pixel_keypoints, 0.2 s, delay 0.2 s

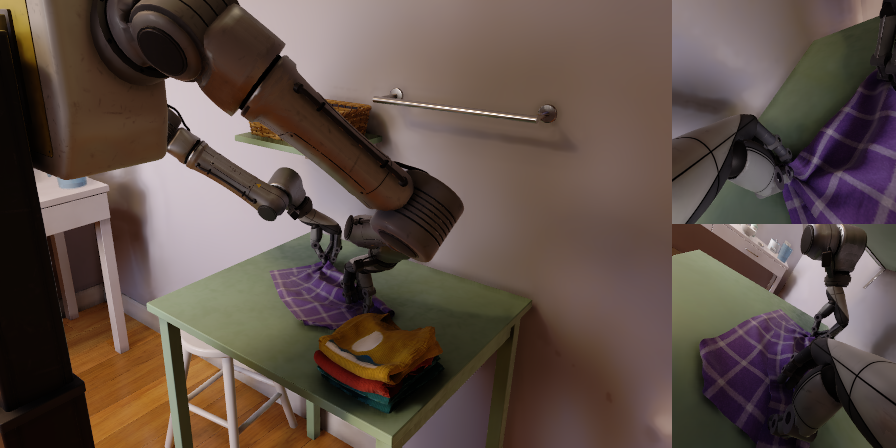R 51 181 1292, -2 92 39, -48 -35 80, 43, tips 14 21 134, 24 80 136, 7 81 136, -11 81 132. L -30 95 1506, -4 93 35, -96 7 -28, 0, tips 19 -51 131, 27 -62 136, 5 -58 135, -11 -53 131. Base. Camera 662, 0 -93 -36

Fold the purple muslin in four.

R523548501529630499513608503t500500500i500500500m500500500r500500500 L489489500t502481490i495520492m501507496r500500500 B500500500
